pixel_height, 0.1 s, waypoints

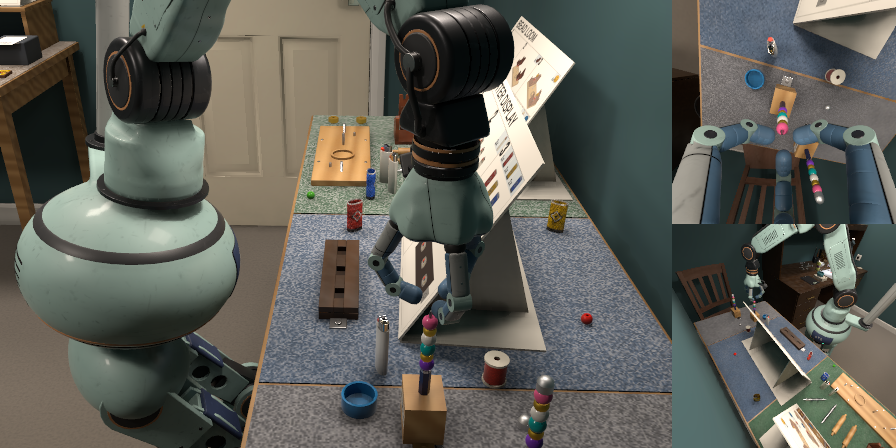R 98 381 538, 1 100 0, 96 0 -29, 23, tips 0 -20 133, 17 10 133, -17 9 133. Base. Camera 548, 0 47 88, 100 0 0

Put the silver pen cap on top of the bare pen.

R442301170500500500500t500501499i500500500m500500500 B499500500
